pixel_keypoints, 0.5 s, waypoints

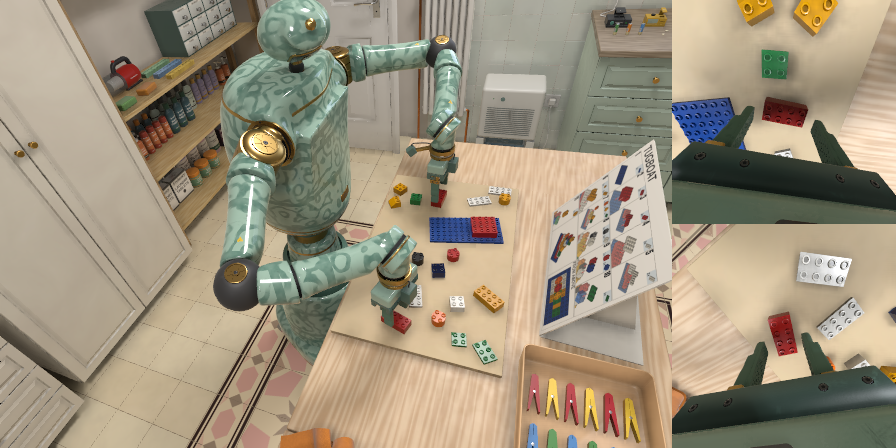R 136 198 904, 13 72 68, 62 -59 51, 48. L 309 -104 1196, 13 73 67, 46 -65 61, 80. Base. Camera 834, -13 -72 -68

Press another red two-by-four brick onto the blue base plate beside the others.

R557579500 L603405511606439511597470511 B500500500
